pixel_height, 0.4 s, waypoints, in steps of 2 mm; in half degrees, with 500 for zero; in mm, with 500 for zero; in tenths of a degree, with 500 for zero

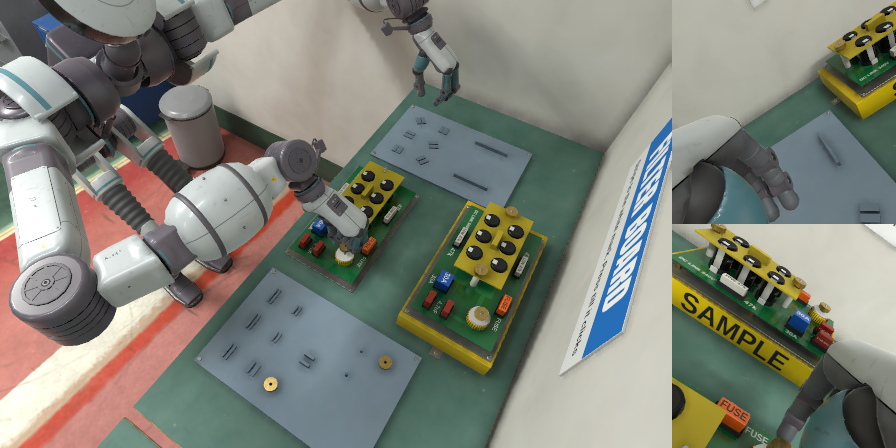R 35 834 544, 3 100 -2, 84 -4 -55, 10, tips 21 37 153, 23 78 155, 9 56 78. L 268 746 974, 1 100 -1, -84 1 54, 29, tips 22 -33 153, 34 -82 155, 9 -83 154. Base. Camera 1721, 1 81 58, 100 -2 0

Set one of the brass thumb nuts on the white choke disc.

R344246438500500500490t503515496i502485496m500499501 L430093488500500500501t500500500i500500500m500500500 B500500500
